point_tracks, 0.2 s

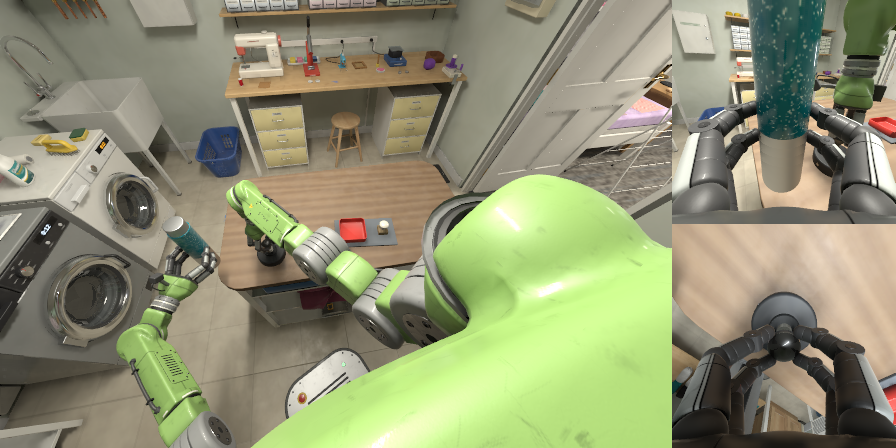R -259 70 838, 0 58 81, 55 -67 49, 20, tips 20 -17 145, 18 19 145, -18 18 146, -18 -17 145. L -425 85 695, 19 -80 57, 98 16 -11, 51, tips 18 32 146, 18 -34 146, -18 -35 146, -18 32 146. Base. Head -34 54. Camera 816, 0 -58 -81
0: (256.9, 223.1, 0.740)
1: (262.1, 245.7, 0.828)
2: (269.6, 238.1, 0.847)
3: (0.020, -0.017, 0.145)
4: (0.018, 0.019, 0.145)
5: (-0.018, 0.018, 0.146)
6: (-0.018, -0.017, 0.145)
10: (174.7, 287.5, 0.626)
11: (208.5, 252.3, 0.691)
12: (187.8, 248.5, 0.699)
13: (0.018, 0.032, 0.146)
14: (0.018, -0.034, 0.146)
15: (-0.018, -0.035, 0.146)
16: (-0.018, 0.032, 0.146)
base: (0.000, 0.000, 0.000)
head: (-0.597, 0.946)

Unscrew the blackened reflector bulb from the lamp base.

0: (256.7, 222.9, 0.739)
1: (259.7, 244.6, 0.829)
2: (271.7, 238.9, 0.844)
3: (0.019, -0.023, 0.146)
4: (0.018, 0.024, 0.145)
5: (-0.018, 0.024, 0.146)
6: (-0.018, -0.023, 0.145)
10: (174.5, 287.6, 0.625)
11: (206.2, 251.9, 0.690)
12: (189.7, 248.8, 0.697)
13: (0.018, 0.005, 0.136)
14: (0.018, 0.006, 0.130)
15: (-0.018, 0.007, 0.130)
16: (-0.018, -0.008, 0.130)
